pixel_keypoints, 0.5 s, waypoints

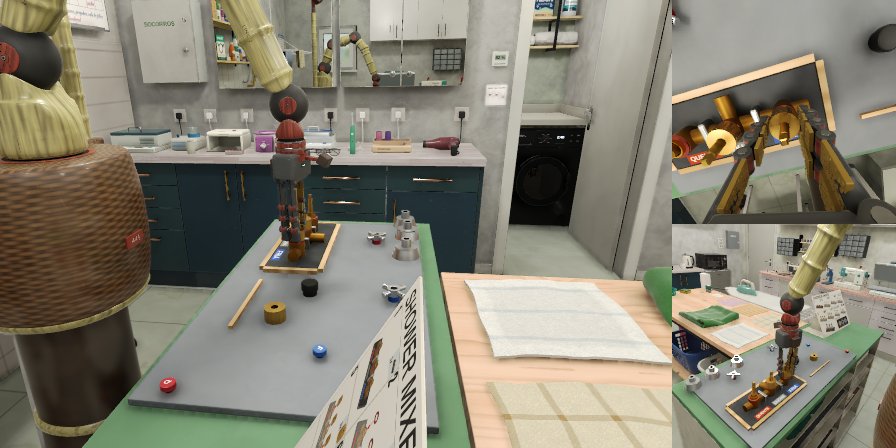R -92 12 999, 2 94 33, -37 31 -88, 36. Base. Camera 1307, -2 -94 -33

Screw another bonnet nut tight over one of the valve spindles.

R456430500469506477449507523 B500500500
